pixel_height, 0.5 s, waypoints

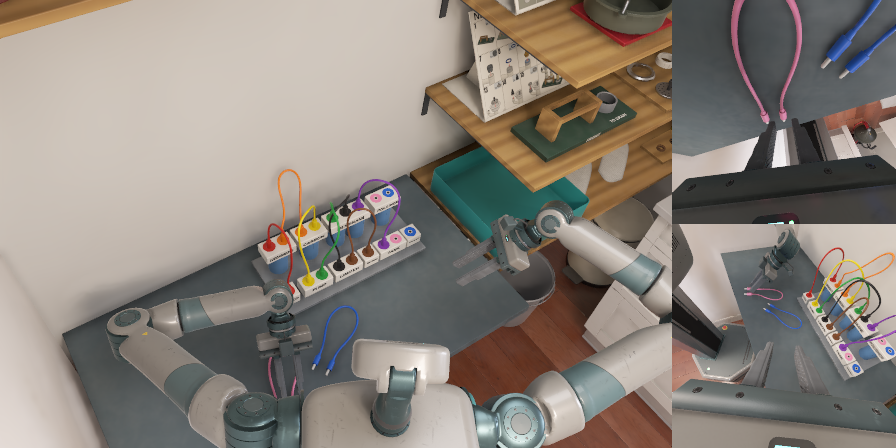R 342 1252 859, -64 77 -2, -4 0 100, 40. L -56 1503 654, 15 77 -62, 97 0 24, 29. Base. Camera 1559, 3 78 62, 100 -3 0

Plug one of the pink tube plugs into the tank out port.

R460271307 L294406017500500500500 B500500500
